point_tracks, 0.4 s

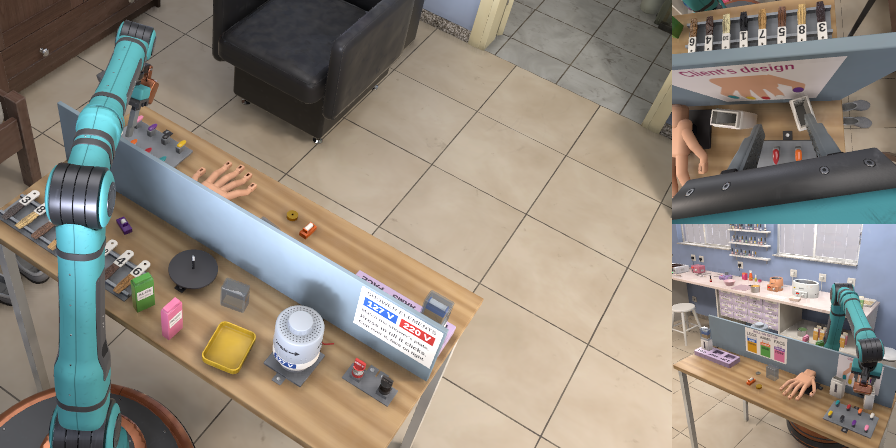R -546 -242 2043, -29 89 35, -92 -36 16, 57. Base. Camera 1583, 13 -65 -75
0: (126.3, 80.7, 2.001)
1: (130.2, 131.6, 2.036)
2: (103.4, 121.2, 2.049)
base: (0.000, 0.000, 0.000)

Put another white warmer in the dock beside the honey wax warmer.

0: (113.7, 81.5, 2.028)
1: (118.4, 132.1, 2.059)
2: (90.9, 123.0, 2.068)
